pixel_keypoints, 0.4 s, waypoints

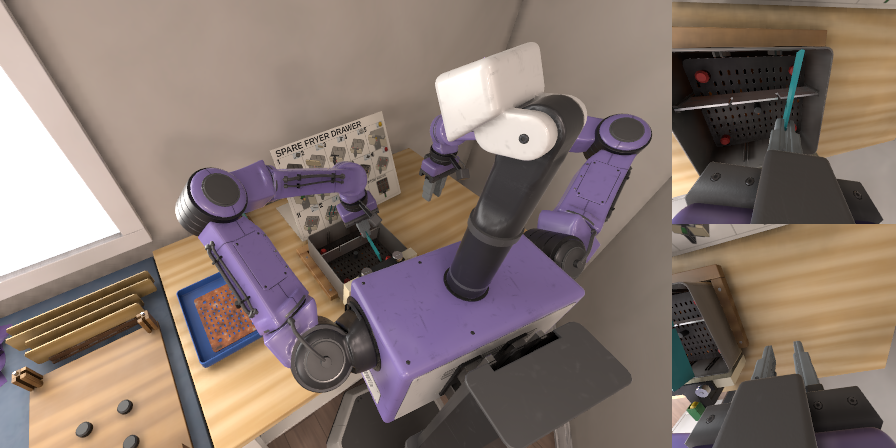R 281 -90 947, 0 69 73, 84 -39 37, 28. L 81 19 914, 26 60 76, 90 -44 3, 2. Base. Camera 796, -1 -69 -72

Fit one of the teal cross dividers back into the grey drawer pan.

R604402500 L520478505530513509526516508 B500500500
